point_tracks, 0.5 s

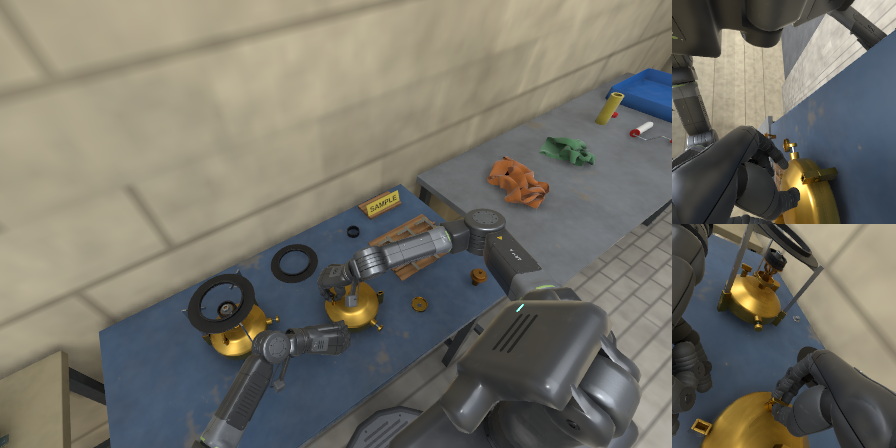R -10 216 934, 5 68 73, -94 -21 26, 2, tips 15 36 124, 23 52 125, 6 54 125, -9 41 58, -21 40 52. L 7 300 867, 28 -2 96, -95 -14 28, 15, tips 15 -26 125, 15 -68 125, 7 -43 74, -10 -40 66, -22 -39 60. Base. Camera 939, -5 -67 -74
0: (329.2, 273.2, 0.846)
1: (335.2, 296.9, 0.931)
2: (328.3, 294.9, 0.936)
3: (0.015, 0.036, 0.124)
4: (0.023, 0.052, 0.125)
5: (0.006, 0.054, 0.125)
6: (-0.009, 0.041, 0.058)
7: (-0.021, 0.040, 0.052)
10: (323.4, 349.9, 0.752)
11: (331.4, 330.5, 0.872)
12: (343.4, 333.5, 0.862)
13: (0.015, -0.026, 0.125)
14: (0.015, -0.068, 0.125)
15: (0.007, -0.043, 0.074)
16: (-0.010, -0.040, 0.066)
17: (-0.022, -0.039, 0.060)
base: (0.000, 0.000, 0.000)

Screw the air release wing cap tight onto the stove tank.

0: (329.2, 272.9, 0.845)
1: (333.1, 298.3, 0.927)
2: (330.6, 292.8, 0.940)
3: (0.016, 0.047, 0.121)
4: (0.023, 0.048, 0.123)
5: (0.005, 0.048, 0.122)
6: (-0.010, 0.042, 0.056)
7: (-0.021, 0.041, 0.051)
10: (323.4, 349.9, 0.752)
11: (331.3, 330.5, 0.872)
12: (343.4, 333.5, 0.862)
14: (0.015, -0.067, 0.125)
16: (-0.010, -0.040, 0.065)
17: (-0.021, -0.039, 0.060)
